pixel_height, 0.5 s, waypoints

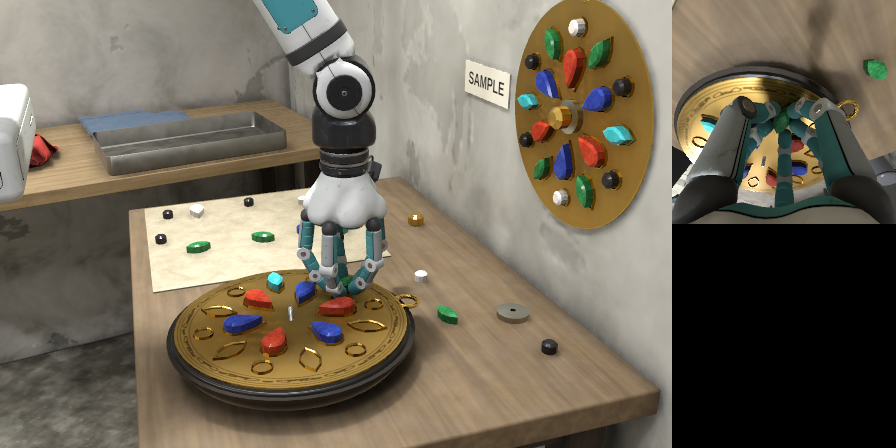R -1 411 809, -2 100 0, 22 1 -98, 23, tips 0 -21 147, 19 -6 146, 9 13 146, -12 18 147, -21 -7 148. Base. Camera 470, -1 38 93, 100 3 0

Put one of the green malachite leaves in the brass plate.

R344278060500500500514t500494500i507497500m506508500r497503500l495498499 B500500500
